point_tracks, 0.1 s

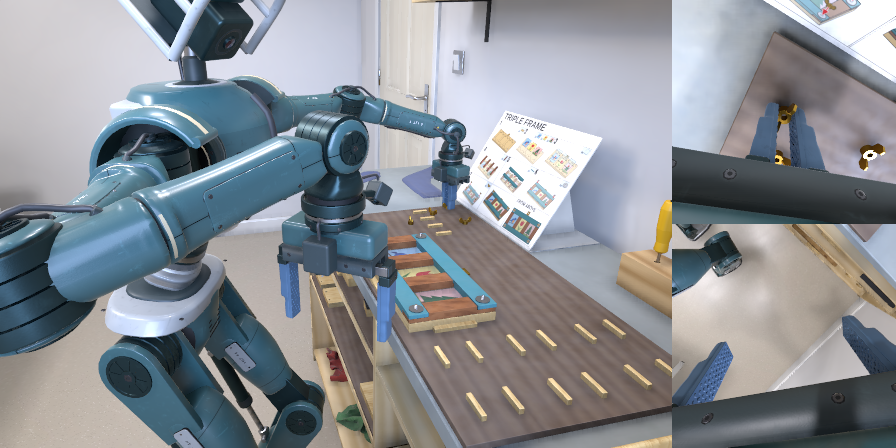R 1 110 599, 2 93 37, 89 15 -43, 110. L 322 -58 1449, 3 93 37, 46 32 -83, 13. Base. Camera 515, -2 -93 -36
0: (333.0, 221.6, 0.555)
1: (288.8, 304.1, 0.627)
2: (387.0, 328.9, 0.571)
10: (449.8, 162.1, 1.404)
11: (451.3, 204.6, 1.435)
12: (443.8, 201.3, 1.462)
base: (0.000, 0.000, 0.000)

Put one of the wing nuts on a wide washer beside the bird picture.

0: (332.7, 221.6, 0.555)
1: (288.6, 304.1, 0.627)
2: (386.8, 328.9, 0.571)
10: (449.7, 152.3, 1.389)
11: (450.7, 195.1, 1.423)
12: (444.4, 192.4, 1.446)
